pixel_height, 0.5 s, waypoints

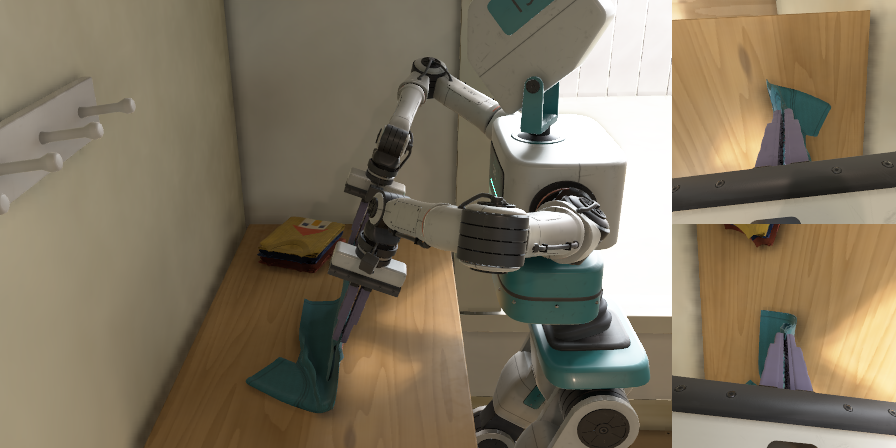R 13 720 1526, -35 94 3, 93 35 -8, 3. L -19 720 1140, -36 93 3, -93 -36 8, 4. Base. Camera 887, -2 40 92, 100 4 0

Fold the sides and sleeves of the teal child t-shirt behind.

R371255131499500492501 L363349131499500492501 B500500500
